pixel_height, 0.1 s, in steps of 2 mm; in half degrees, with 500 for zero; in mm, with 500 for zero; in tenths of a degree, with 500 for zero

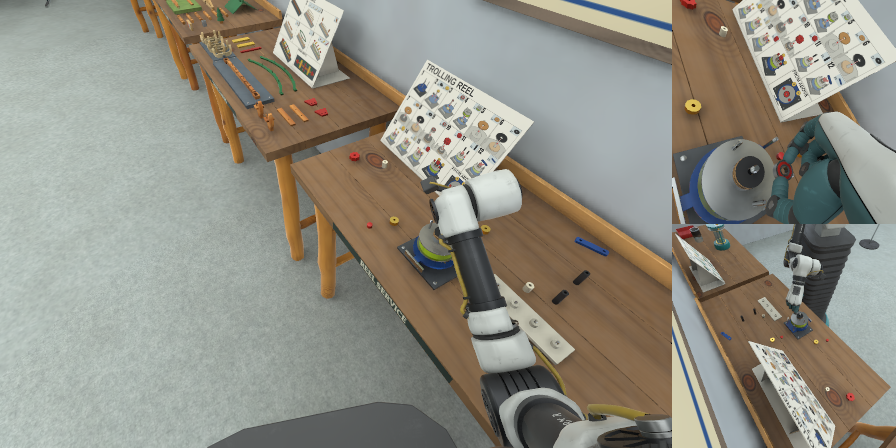R 277 560 480, 0 100 0, 35 0 94, 8, tips 18 31 106, 18 62 108, 6 45 64, -10 42 57, -22 41 52. Base. Camera 1555, 0 76 65, 100 0 0

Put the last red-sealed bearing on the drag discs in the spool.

R445224494500500500492t500502499i501496498m500500500r500499501l500500500 B500500500
